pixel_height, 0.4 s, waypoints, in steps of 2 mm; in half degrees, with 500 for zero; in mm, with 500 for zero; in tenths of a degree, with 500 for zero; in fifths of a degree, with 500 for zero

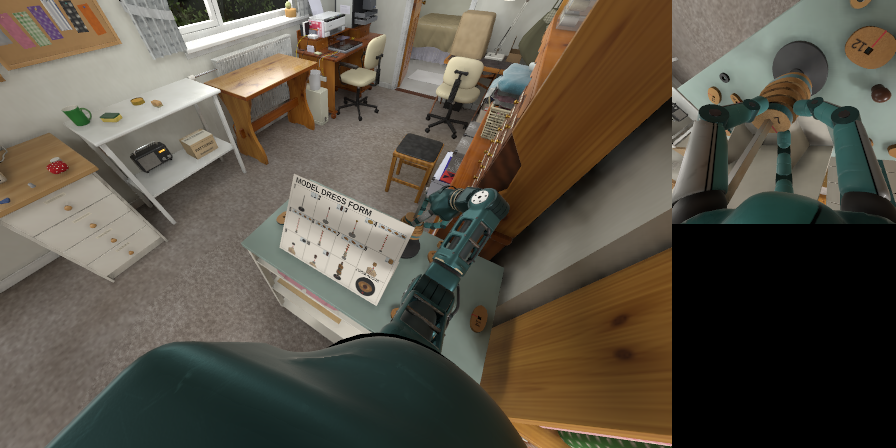R 287 586 470, -29 93 21, -1 21 -98, 39, tips 0 -30 153, 19 11 151, -28 16 153. Base. Head 32 52. Camera 1532, 0 79 61, 100 0 0

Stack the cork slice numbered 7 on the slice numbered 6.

R420220472500500500502t500499500i501501500m499501500 E499500
